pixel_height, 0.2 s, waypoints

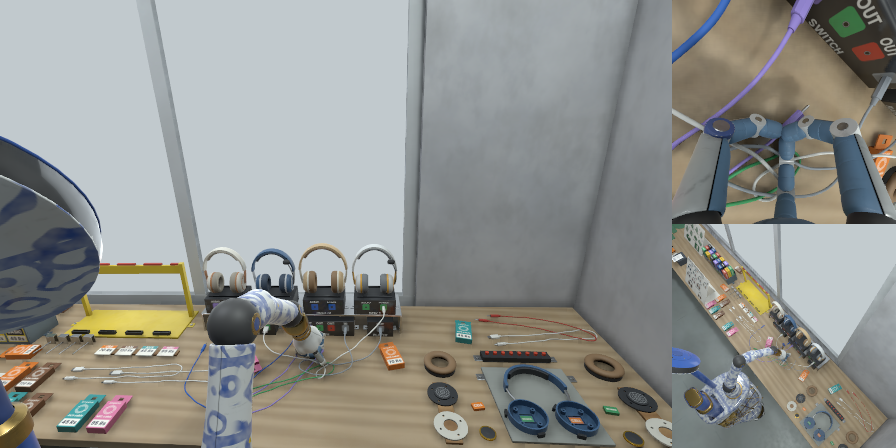R -90 775 932, 25 89 38, 97 -24 -9, 2, tips 0 -10 132, 6 2 128, -7 8 131. Base. Camera 784, -1 33 94, 100 4 0

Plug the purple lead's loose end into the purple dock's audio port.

R317351020500500500498t500505496i497499499m505494496 B500500500
